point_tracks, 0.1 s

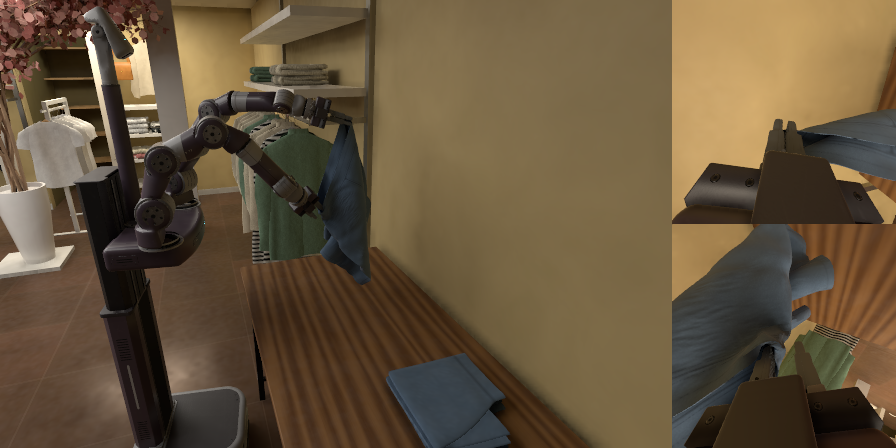R -70 -47 1468, 44 34 83, -72 69 9, 30. L 41 -355 1354, 96 23 18, -28 91 32, 6. Base. Camera 877, -1 -93 -36
0: (299.7, 197.7, 1.368)
1: (321.1, 205.7, 1.465)
2: (311.4, 215.1, 1.470)
10: (313.2, 109.6, 1.332)
11: (345.9, 123.2, 1.358)
12: (348.1, 115.7, 1.350)
base: (0.000, 0.000, 0.000)

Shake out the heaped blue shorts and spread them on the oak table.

0: (300.0, 197.6, 1.368)
1: (321.4, 205.7, 1.466)
2: (311.7, 215.1, 1.471)
10: (313.2, 109.5, 1.332)
11: (345.9, 123.0, 1.358)
12: (348.1, 115.7, 1.350)
